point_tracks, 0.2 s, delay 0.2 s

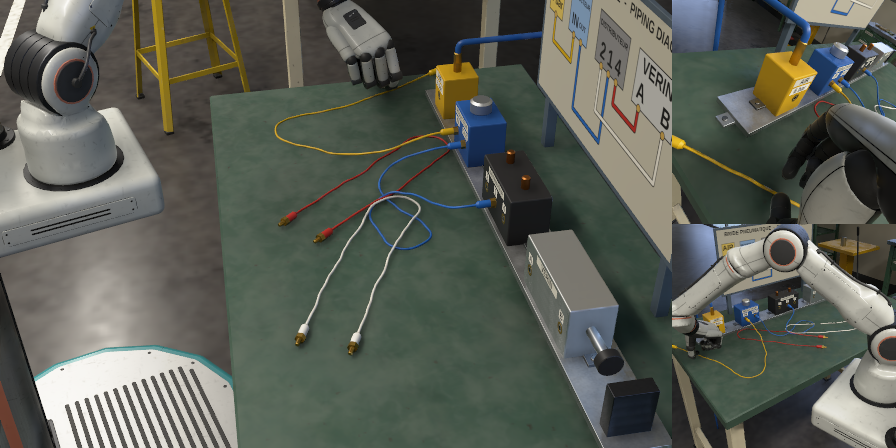R 92 -294 1962, 19 73 66, 57 46 -68, 8, tips 24 46 155, 25 88 157, 9 62 105, -14 57 94, -30 56 84. Base. Camera 1778, -4 -81 -58
0: (368.8, 35.9, 1.883)
1: (374.5, 82.2, 1.972)
2: (382.3, 87.0, 1.953)
3: (0.024, 0.046, 0.155)
4: (0.025, 0.088, 0.157)
5: (0.009, 0.062, 0.105)
6: (-0.014, 0.057, 0.094)
7: (-0.030, 0.056, 0.084)
base: (0.000, 0.000, 0.000)

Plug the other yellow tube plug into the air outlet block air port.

0: (373.5, 46.1, 1.900)
1: (379.2, 91.6, 1.988)
2: (386.8, 96.3, 1.969)
3: (0.025, 0.046, 0.155)
4: (0.025, 0.087, 0.156)
5: (0.008, 0.061, 0.105)
6: (-0.014, 0.058, 0.093)
